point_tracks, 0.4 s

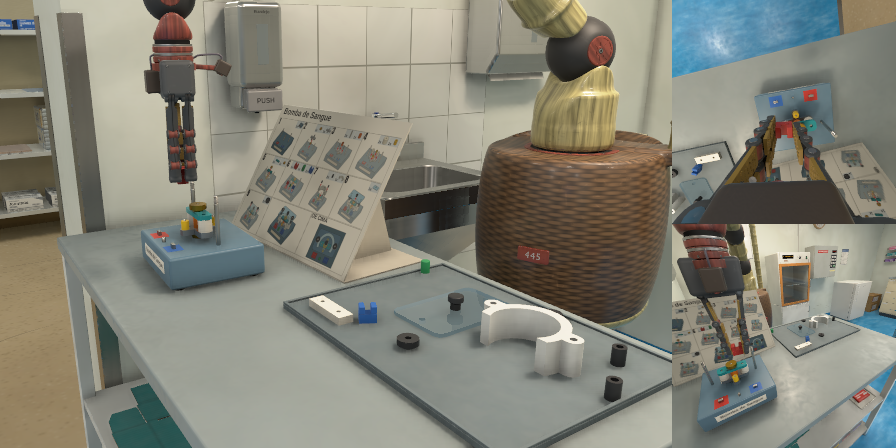R -265 -96 1076, 0 96 27, -38 -25 89, 25. Camera 401, 0 -96 -28
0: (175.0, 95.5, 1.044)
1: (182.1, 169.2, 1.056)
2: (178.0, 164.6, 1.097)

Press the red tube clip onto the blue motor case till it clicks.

0: (149.0, 110.7, 1.098)
1: (156.5, 180.0, 1.116)
2: (151.7, 176.7, 1.144)
